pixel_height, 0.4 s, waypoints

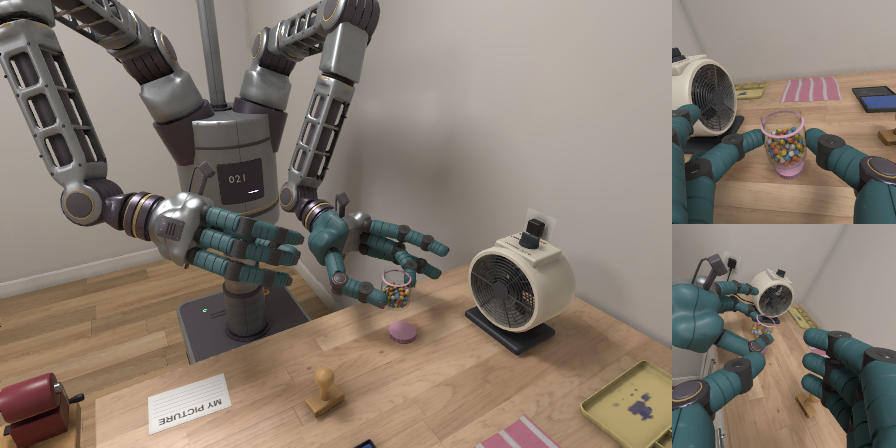R -94 366 605, 96 26 -8, 4 -43 -90, 51, tips 0 -41 232, 37 39 234, 0 39 234, -37 39 234. L 116 464 646, 61 24 -76, -80 14 -59, 51, tips 0 42 231, 37 -125 232, 0 -37 233, -37 -124 232. Camera 567, 0 45 89, 100 0 0

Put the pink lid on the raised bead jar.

R338265167499497503501t500500500i500500500m500500500r500501500 L395263105499525499485t500475492i500500500m500537487r500500500
